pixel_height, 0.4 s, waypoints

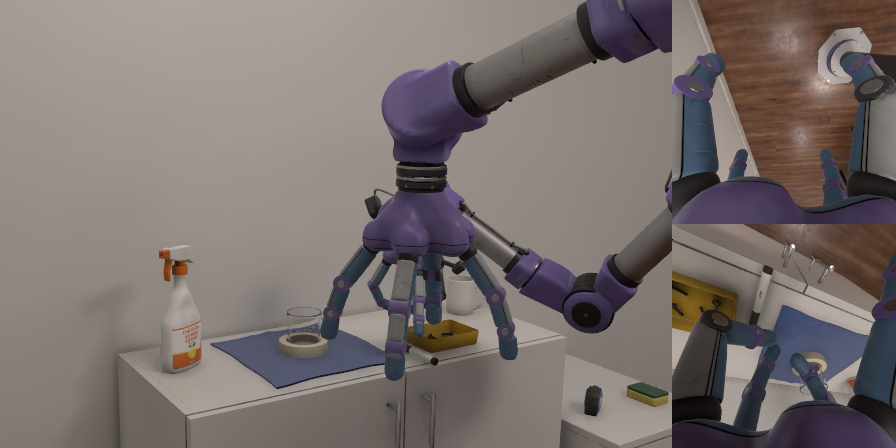R 152 503 1774, -19 98 9, -97 -17 -17, 34, tips 0 -27 163, 146 0 157, 0 27 163, -22 0 184. L 102 305 964, 0 100 0, 30 0 95, 195, tips 0 110 179, 110 0 179, 0 -110 179, -110 0 179. Camera 618, 0 17 99, 100 -1 0

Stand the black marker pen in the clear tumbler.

R418322092517472492499t500500499i500500500m500501499r522500490 L416335313500500500500
